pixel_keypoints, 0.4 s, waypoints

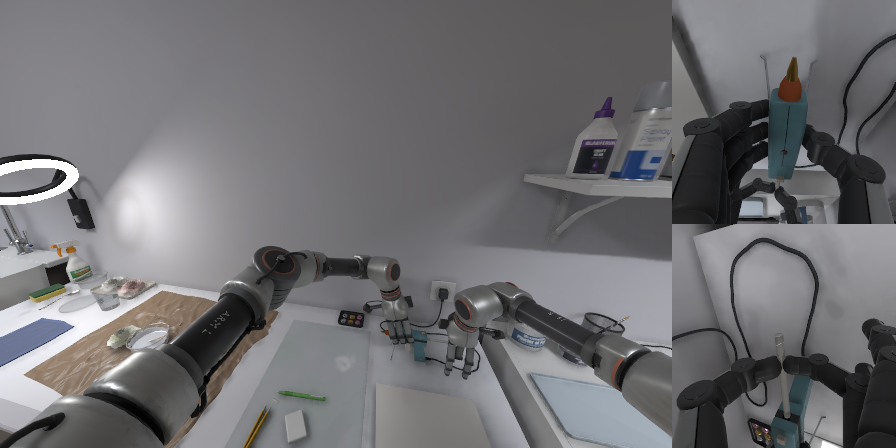R 352 364 681, 10 75 66, -21 66 -72, 0, tips 0 -11 129, 23 77 145, 0 7 131, -23 78 145. L 212 347 709, 31 92 26, 21 -33 92, 22, tips 0 21 144, 23 -19 146, 0 -19 146, -23 -19 146. Base. Camera 642, 0 -95 -31

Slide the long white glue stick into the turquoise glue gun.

R623650502611674497613679506t500516488i500500500m500476480r500500500 L556615499565656491566667509t500474488i500514495m500514495r500515495 B500501500
